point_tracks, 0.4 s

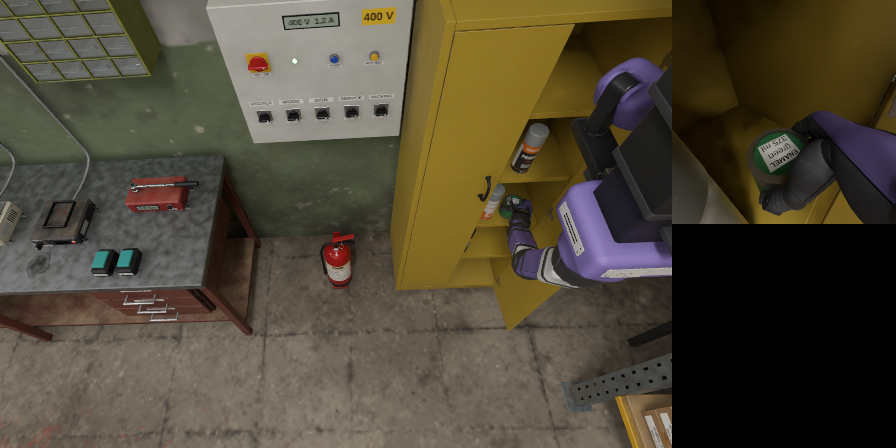R 767 -82 1689, -18 -12 98, 94 -33 13, 74, tips 15 4 123, 20 95 121, 3 91 124, -12 89 119, -28 90 104. Base. Camera 2236, -6 -51 -86
0: (529.2, 206.3, 1.572)
1: (501.4, 207.7, 1.683)
2: (520.3, 200.7, 1.695)
3: (0.015, 0.004, 0.123)
4: (0.020, 0.095, 0.121)
5: (0.003, 0.091, 0.124)
6: (-0.012, 0.089, 0.119)
7: (-0.028, 0.090, 0.104)
base: (0.000, 0.000, 0.000)

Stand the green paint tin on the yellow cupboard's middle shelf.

0: (529.2, 206.1, 1.572)
1: (503.0, 206.8, 1.684)
2: (518.8, 200.9, 1.694)
3: (0.018, 0.050, 0.111)
4: (0.020, 0.081, 0.123)
5: (0.005, 0.068, 0.121)
